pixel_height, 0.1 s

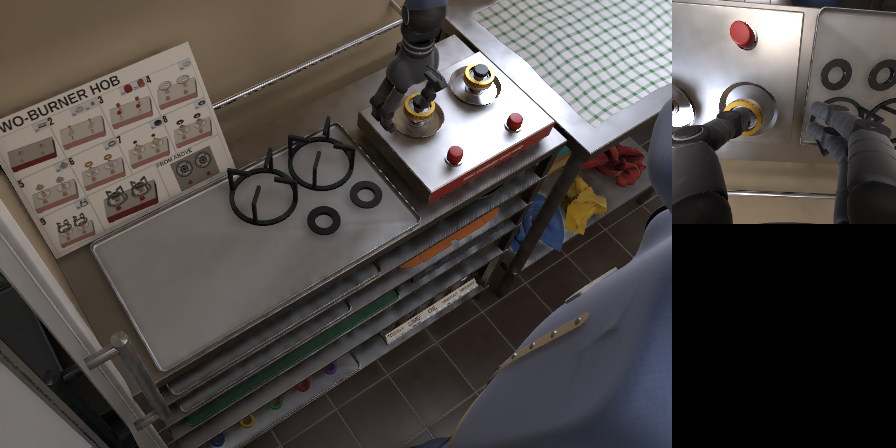R 189 1064 942, 0 100 0, -83 0 -56, 77, tips 0 -56 177, 15 43 178, -15 43 178. Base. Camera 1229, 4 85 53, 100 -4 0

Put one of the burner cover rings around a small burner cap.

R399117162500500500489t500509500i500495500m500495500 B500500500
